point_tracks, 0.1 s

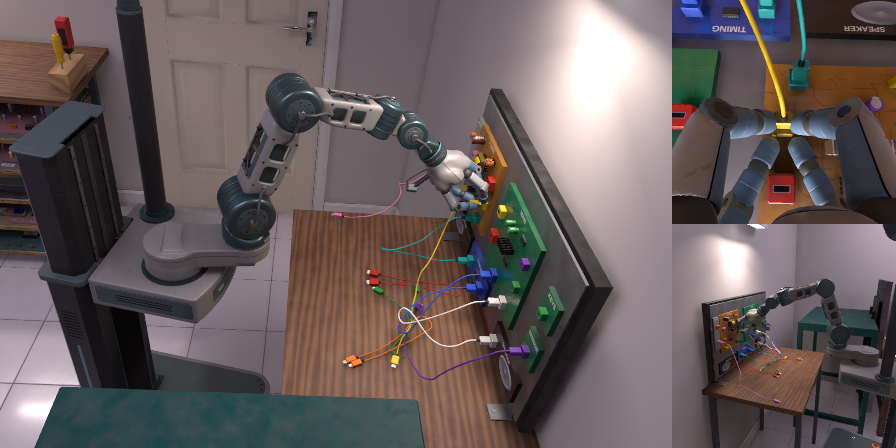R 345 -65 1396, 68 56 47, 49 -83 28, 22, tips 0 -21 155, 19 0 155, 0 20 158, -20 0 158. Base. Camera 1068, 9 -78 -62
0: (446.0, 167.1, 1.339)
1: (471.0, 203.5, 1.390)
2: (478.1, 189.9, 1.401)
3: (0.000, -0.021, 0.155)
4: (0.019, 0.000, 0.155)
5: (0.000, 0.020, 0.158)
6: (-0.020, 0.000, 0.158)
base: (0.000, 0.000, 0.000)

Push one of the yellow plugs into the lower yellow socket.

0: (450.9, 167.8, 1.341)
1: (477.7, 201.2, 1.393)
2: (482.1, 192.6, 1.400)
3: (0.000, 0.004, 0.142)
4: (-0.018, 0.000, 0.126)
